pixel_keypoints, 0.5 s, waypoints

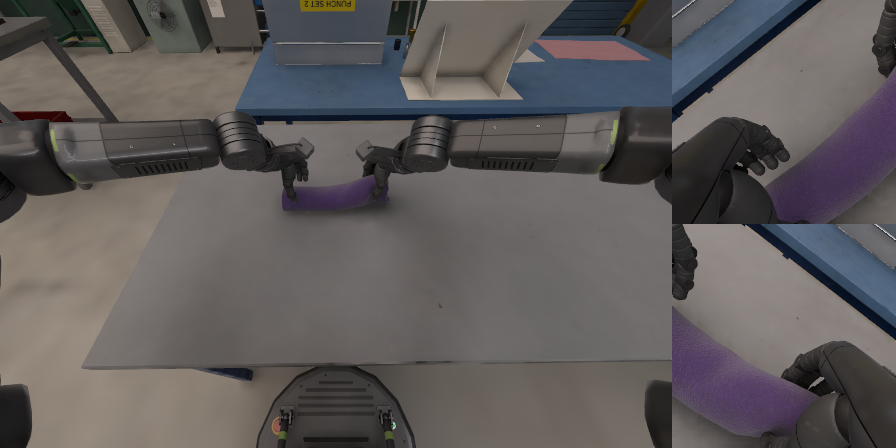R 89 -90 603, -15 62 77, -19 -79 59, 38, tips 15 20 124, 21 73 125, 4 74 125, -12 68 121, -28 70 109. L -92 -92 596, 15 62 77, -19 78 -59, 60, tips 15 -10 125, 21 -84 125, 4 -85 125, -13 -85 122, -27 -86 109. Base. Head 0 46. Camera 483, 0 -60 -80

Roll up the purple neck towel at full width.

R548389512536459514531438506t500501500i500500500m500500500l500501500 L447382498456466490467426507t500510500i500491500m500491500r500491500l500491498 B500500500
